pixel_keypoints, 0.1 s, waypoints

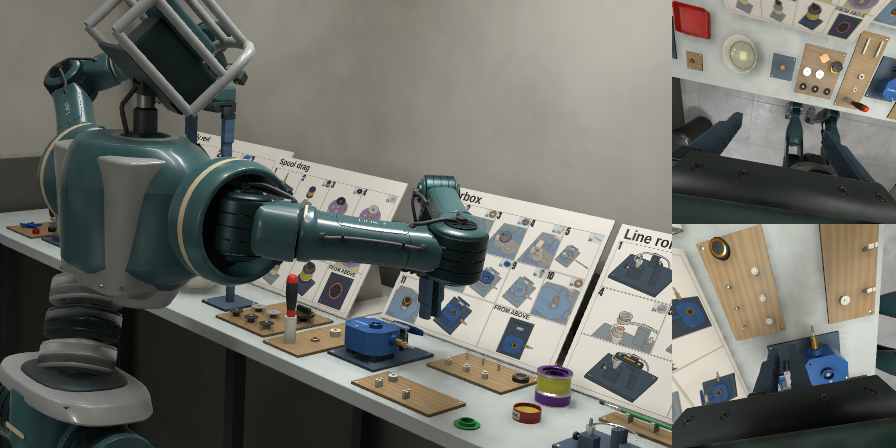R 164 151 1859, -5 98 20, -75 10 -65, 14. L -246 -148 2056, -5 98 20, 64 19 -74, 110. Base. Camera 1416, 5 -98 -20

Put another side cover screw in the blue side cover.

R642557503643654504630658504 L374291500 B499500500
